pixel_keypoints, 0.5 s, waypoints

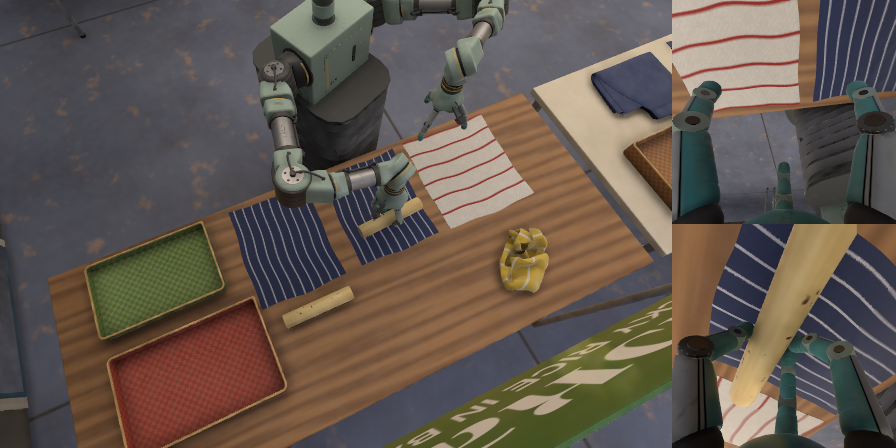R 168 -40 1239, 2 43 90, -41 -82 40, 29, tips 0 -46 147, 12 7 142, -1 7 145. L 313 -319 1191, -1 37 93, -68 68 -27, 142, tips 0 82 147, 71 -41 147, -71 -41 147. Base. Camera 1203, 1 -37 -93

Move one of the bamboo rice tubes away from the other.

R542421531541456532536444527t500517497i494496497m506483492 L610305500583369500615321500 B500500500
